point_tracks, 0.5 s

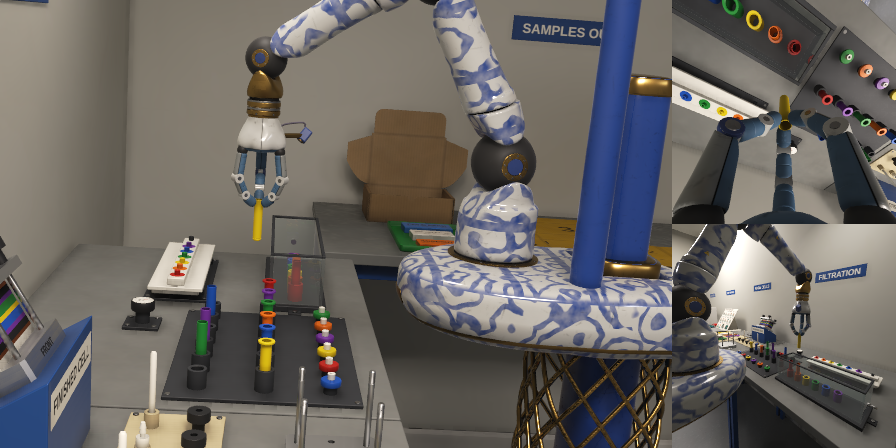R -140 -46 1658, -7 98 21, 5 21 -98, 10, tips 0 -12 145, 12 7 146, -12 6 146. Base. Camera 512, 7 -97 -21
0: (261.4, 131.5, 1.633)
1: (258.0, 196.1, 1.672)
2: (257.5, 199.2, 1.643)
3: (0.000, -0.012, 0.145)
4: (0.012, 0.007, 0.146)
5: (-0.012, 0.006, 0.146)
base: (0.000, 0.000, 0.000)

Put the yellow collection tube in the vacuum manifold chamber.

0: (297.2, 144.9, 1.736)
1: (293.6, 205.9, 1.771)
2: (293.7, 208.0, 1.752)
3: (0.000, -0.001, 0.139)
4: (-0.003, -0.001, 0.136)
5: (0.003, -0.002, 0.137)
